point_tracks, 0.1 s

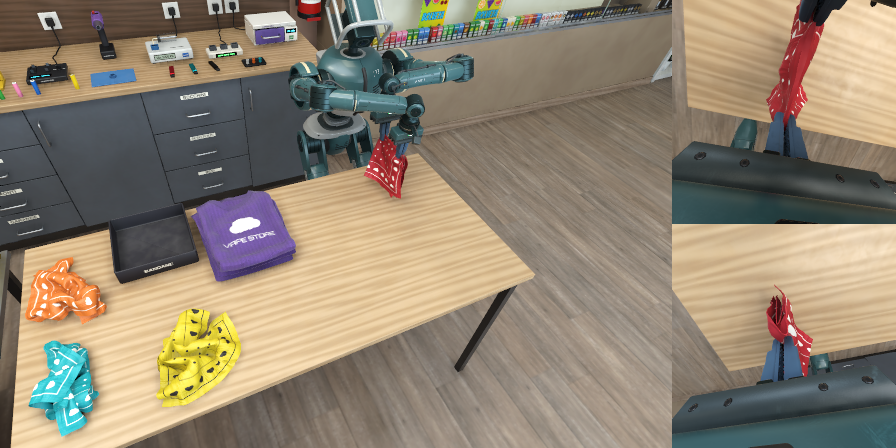R 235 -257 1496, -11 63 77, -90 26 -34, 3. L 185 -338 1573, -2 77 64, -90 26 -34, 4. Base. Camera 1102, 6 -69 -72
0: (406.8, 126.9, 1.404)
1: (401.5, 152.7, 1.500)
2: (396.1, 153.9, 1.492)
10: (385.6, 106.4, 1.496)
11: (380.0, 136.4, 1.569)
12: (385.3, 135.2, 1.577)
base: (0.000, 0.000, 0.000)

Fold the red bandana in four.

0: (408.3, 120.2, 1.385)
1: (402.4, 146.8, 1.481)
2: (397.7, 147.9, 1.474)
10: (386.8, 99.7, 1.478)
11: (380.7, 130.4, 1.550)
12: (386.7, 129.2, 1.559)
